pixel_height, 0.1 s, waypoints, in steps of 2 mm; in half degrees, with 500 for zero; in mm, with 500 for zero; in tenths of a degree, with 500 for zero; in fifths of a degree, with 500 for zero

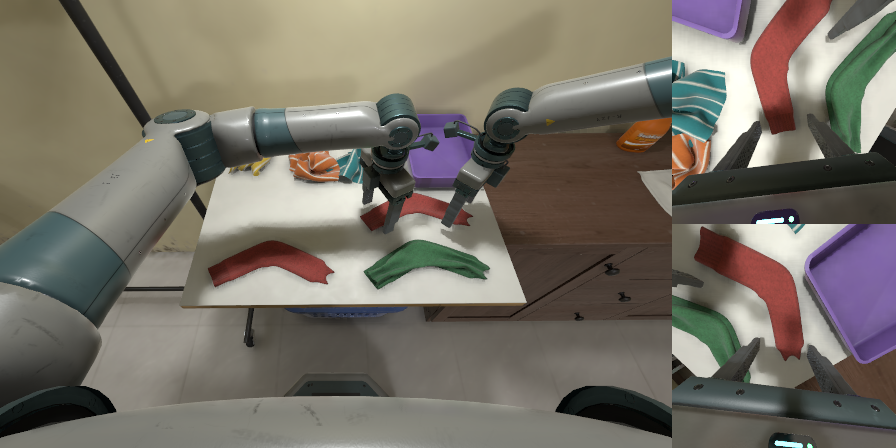R 293 571 425, 0 100 -1, 68 1 73, 88. L 99 575 415, 0 100 0, 45 0 -89, 85. Base. Head 0 56. Camera 1443, 0 83 56, 100 0 0

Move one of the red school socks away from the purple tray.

R454209426501501500500 L375214425500498500494 B500501500 E504499
